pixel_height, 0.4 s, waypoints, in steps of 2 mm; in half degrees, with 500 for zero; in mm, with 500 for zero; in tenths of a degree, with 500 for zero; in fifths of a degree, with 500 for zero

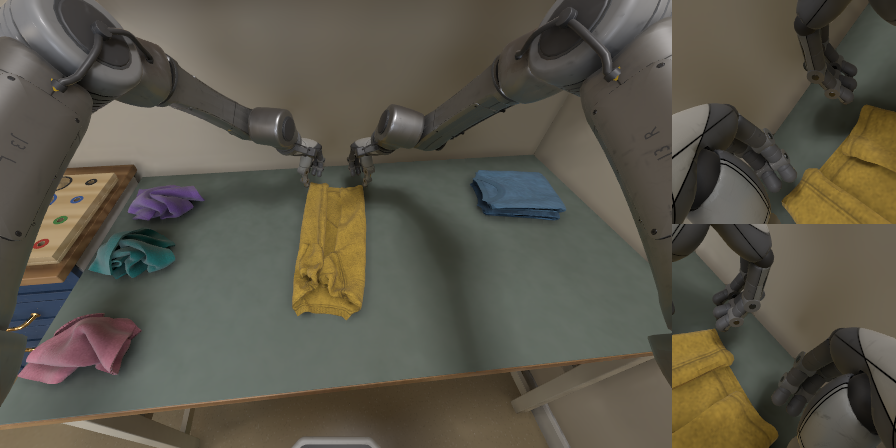R 69 484 649, -2 100 2, -41 -3 91, 39, tips 14 23 134, 25 79 135, 7 78 136, -11 79 132. L -68 488 652, 2 100 2, -41 3 -91, 39, tips 14 -23 134, 25 -78 136, 7 -78 135, -12 -79 132. Base. Head 0 46. Camera 1341, 0 72 69, 100 0 0

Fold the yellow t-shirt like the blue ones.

R359176427501501499499t500501500i500500500m500500500r500499500 L311176427501499501499t500499500i500501500m500501500r500501500 B500500500 E501498
